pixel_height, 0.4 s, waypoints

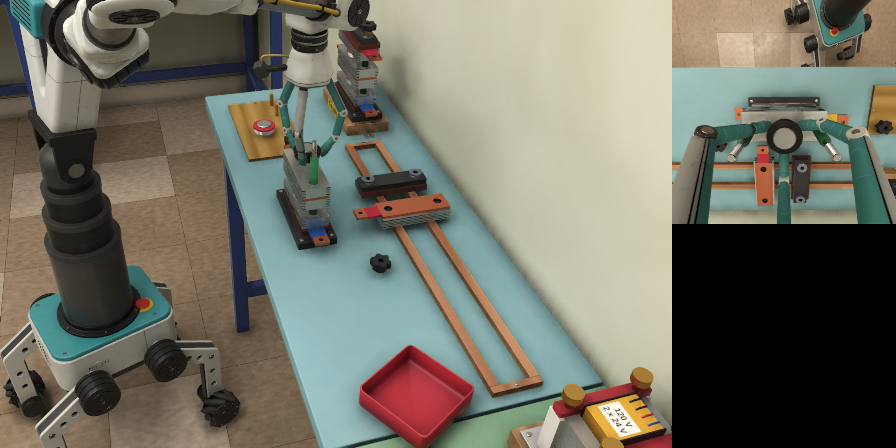R -27 675 1074, -1 100 0, 23 0 97, 41, tips 0 -26 198, 23 14 199, -23 13 199. Camera 828, 2 61 79, 100 -4 0

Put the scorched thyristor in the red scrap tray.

R311105255500499500485t500514496i480488494m518490494
